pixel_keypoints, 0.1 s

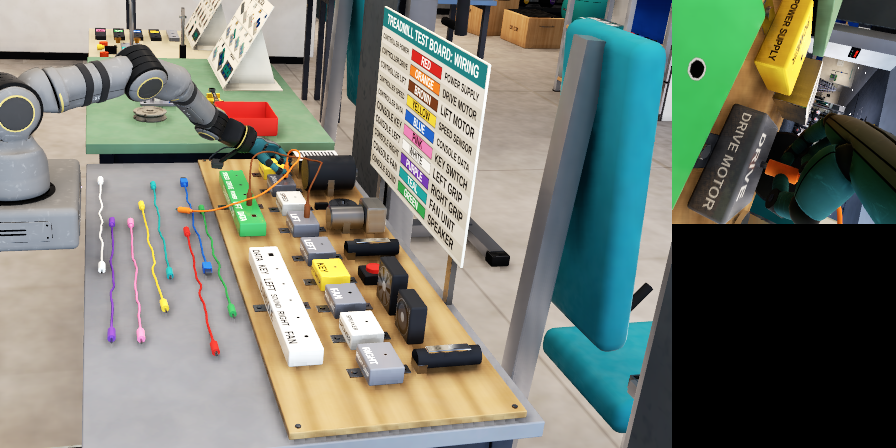R -110 -119 2059, 68 72 -10, 47 -33 82, 1, tips 12 29 90, 15 47 92, 5 38 53. Base. Camera 1542, 7 -92 -38

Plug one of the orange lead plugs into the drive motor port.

R417377501449433503453430500t506522486i505478484m500500500 B500500500
